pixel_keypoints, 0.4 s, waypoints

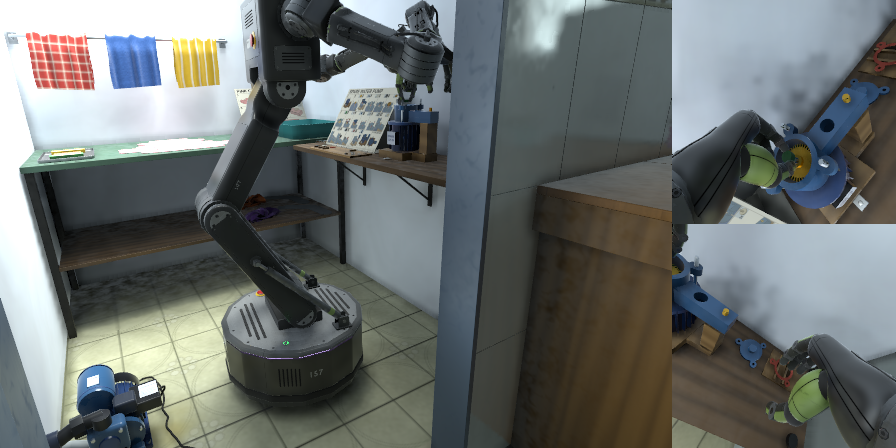R 322 -424 1263, 3 95 32, 86 -19 47, 56, tips 15 11 124, 21 82 126, 4 83 126, -13 83 122, -28 85 109. L 266 -481 1547, 2 95 32, -98 8 -17, 4, tips 15 -35 124, 15 -65 126, 7 -44 72, -10 -40 64, -21 -39 58. Base. Camera 1027, -3 -95 -32

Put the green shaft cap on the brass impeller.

R603234500593297502609296498t500500500i500500500m500500500r500500500l500501501 L568261500566312501569311500t500497499i500504499m500500500r500500500l500500501 B500500500
